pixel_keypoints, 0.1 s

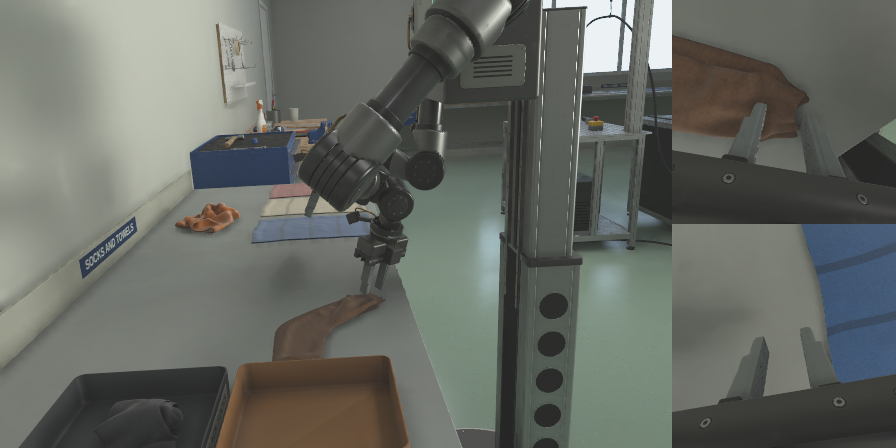R -78 -38 1610, -37 90 24, -4 -27 96, 32. L 80 135 1225, -18 90 41, 76 -14 64, 35. Base. Camera 1321, -5 -96 -27

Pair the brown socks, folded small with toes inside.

R487422500 L547523500544590500527598501
